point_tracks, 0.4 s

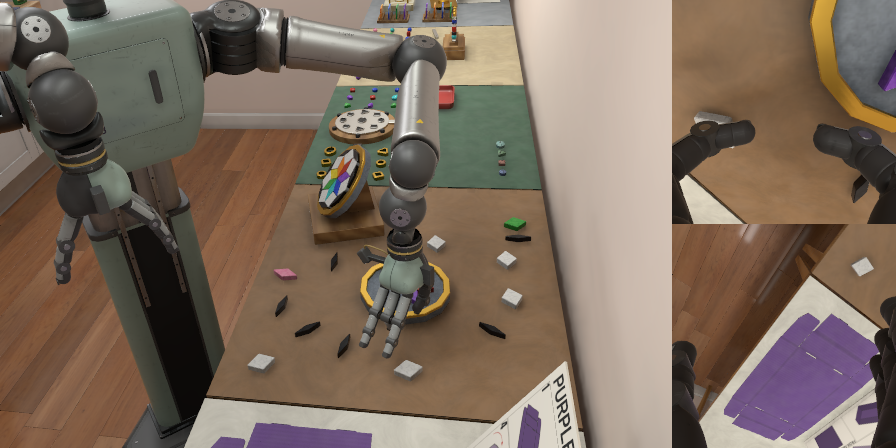R -312 43 897, 7 82 57, 86 -34 37, 126, tips 0 -75 145, 23 74 147, 0 74 147, -23 74 147. L 131 173 1140, 10 86 50, 64 -44 63, 38, tips 0 29 129, 23 -101 131, 0 -27 131, -23 -97 134. Base. Camera 851, -8 -82 -57
0: (90.2, 180.6, 0.828)
1: (62.5, 271.9, 0.870)
2: (164.9, 235.1, 0.924)
3: (0.000, -0.075, 0.145)
4: (0.023, 0.074, 0.147)
5: (0.000, 0.074, 0.147)
6: (-0.023, 0.074, 0.147)
10: (404.8, 264.0, 1.080)
11: (416.6, 310.8, 1.158)
12: (398.4, 327.9, 1.121)
13: (0.000, 0.029, 0.129)
14: (0.023, -0.101, 0.131)
15: (0.000, -0.027, 0.131)
16: (-0.023, -0.097, 0.134)
base: (0.000, 0.000, 0.000)

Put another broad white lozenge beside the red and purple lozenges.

0: (89.4, 180.4, 0.829)
1: (61.9, 271.7, 0.870)
2: (164.2, 234.9, 0.924)
10: (406.0, 300.9, 1.024)
11: (413.3, 346.5, 1.106)
12: (396.7, 366.5, 1.066)
13: (0.000, 0.029, 0.130)
14: (0.023, -0.103, 0.129)
16: (-0.023, -0.102, 0.130)
